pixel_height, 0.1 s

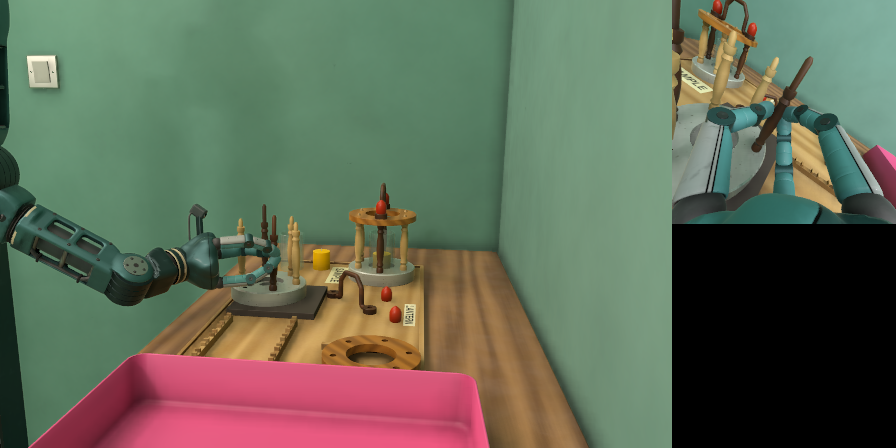R -110 275 1029, 98 -3 22, 22 1 -98, 6, tips 0 -22 152, 5 3 152, -5 3 152. Base. Camera 387, 0 21 98, 100 -1 0

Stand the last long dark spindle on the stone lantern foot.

R270256111498501504508t500514493i483490488m517490487 B500500500
